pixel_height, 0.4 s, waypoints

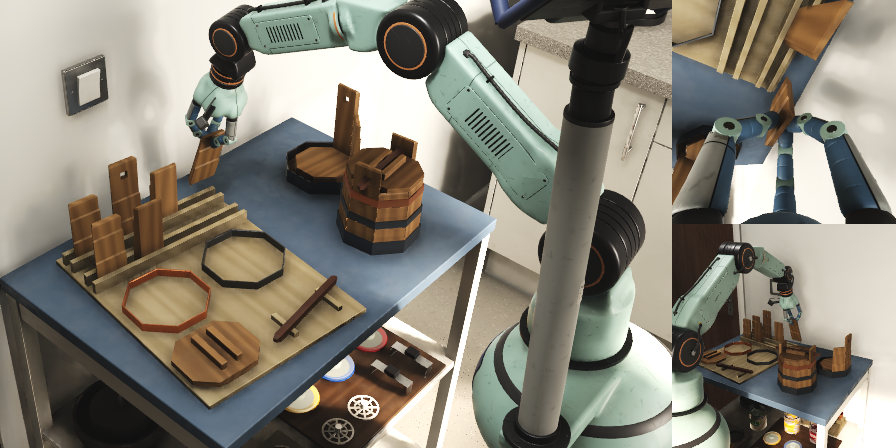R -164 911 1426, -22 95 23, -66 -32 68, 4, tips 0 -14 146, 5 5 143, -6 5 143. Base. Camera 1079, 5 61 79, 100 -7 0

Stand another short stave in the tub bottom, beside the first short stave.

R286116195506496505496t500517491i485489488m515489489 B500500500
